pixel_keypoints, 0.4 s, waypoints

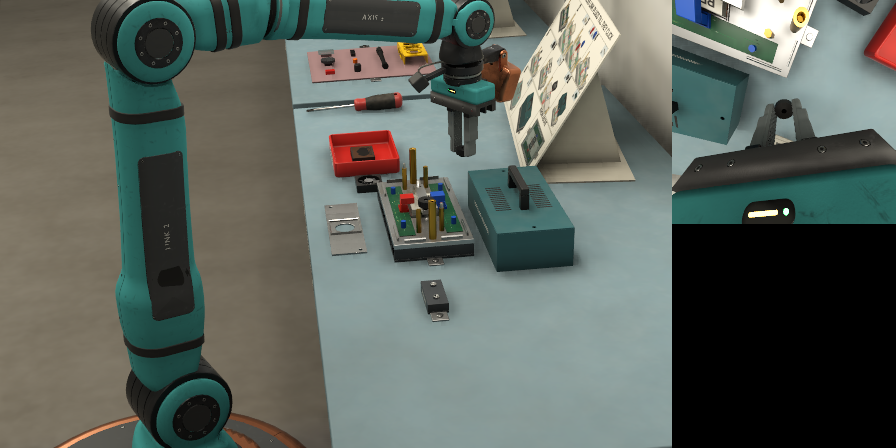R 219 -134 1865, 6 90 43, -62 -31 73, 23. Base. Camera 782, -5 -90 -43

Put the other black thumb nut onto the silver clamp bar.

R609281480616382489603383472 B500499500
